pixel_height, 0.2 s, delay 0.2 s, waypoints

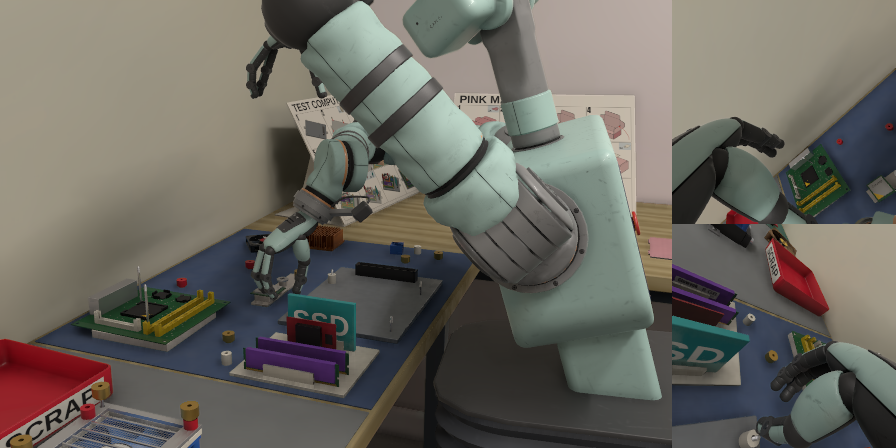R -79 390 1018, -1 100 -1, -91 -1 -41, 25, tips 12 20 105, 20 59 105, 6 58 105. L -69 106 1078, 0 100 0, 96 0 -29, 81, tips 13 10 103, 18 -89 104, 3 -90 105. Base. Camera 449, 0 27 96, 100 0 0

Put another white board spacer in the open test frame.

R244304067500482499501t500499500i500501500m500500500 L288090343500500500500 B501500500
